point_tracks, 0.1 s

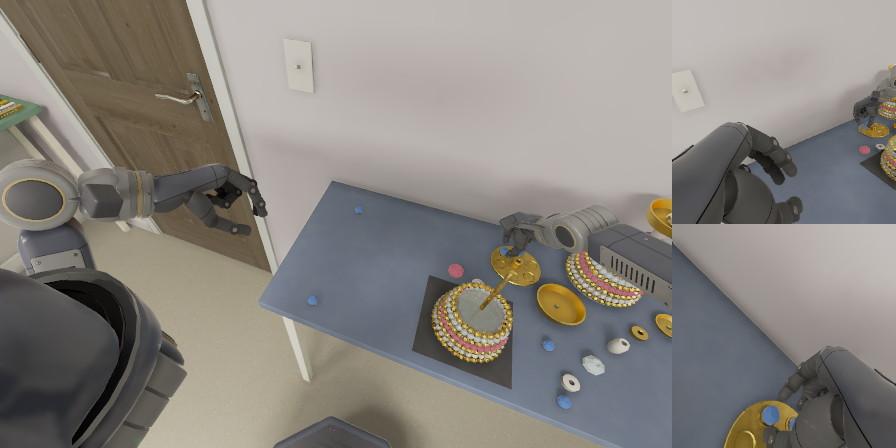R 425 54 731, 0 65 76, 19 -75 63, 17, tips 15 24 124, 15 69 125, 7 44 74, -10 40 66, -21 39 60. L -133 -8 462, 57 56 61, -49 82 -29, 19, tips 15 -30 124, 24 -64 125, 6 -64 125, -10 -40 66, -21 -40 59. Base. Camera 630, 0 -65 -76
0: (532.2, 212.2, 0.639)
1: (508.8, 251.2, 0.719)
2: (506.1, 239.1, 0.742)
3: (0.015, 0.024, 0.124)
4: (0.015, 0.069, 0.125)
5: (0.007, 0.044, 0.074)
6: (-0.010, 0.040, 0.066)
7: (-0.021, 0.039, 0.060)
10: (181.7, 165.7, 0.389)
11: (242.1, 228.1, 0.456)
12: (256.7, 207.5, 0.468)
13: (0.015, -0.030, 0.124)
14: (0.024, -0.064, 0.125)
15: (0.006, -0.064, 0.125)
16: (-0.010, -0.040, 0.066)
17: (-0.021, -0.040, 0.059)
base: (0.000, 0.000, 0.000)

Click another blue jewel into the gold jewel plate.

0: (531.2, 213.7, 0.642)
1: (508.0, 252.2, 0.722)
2: (505.4, 240.2, 0.746)
3: (0.015, 0.025, 0.124)
10: (181.6, 165.8, 0.390)
11: (242.1, 228.3, 0.456)
12: (256.7, 207.6, 0.468)
17: (-0.021, -0.040, 0.058)
